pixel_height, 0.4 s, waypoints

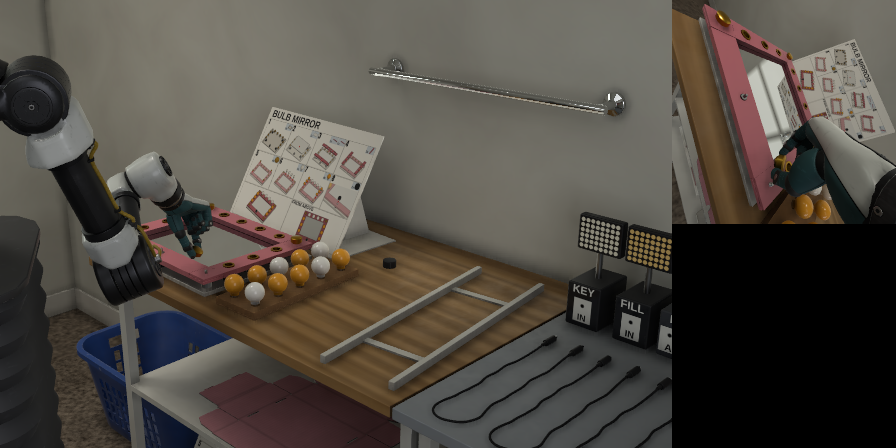R -300 693 1797, 28 96 -5, 20 -1 98, 11, tips 15 28 124, 15 63 125, 7 45 63, -10 42 56, -22 41 51. Base. Camera 779, 0 34 94, 100 1 0

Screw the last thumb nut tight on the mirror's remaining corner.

R186247080490497458489t501510497i502490497m500500500r500499501l501499501 B500500500
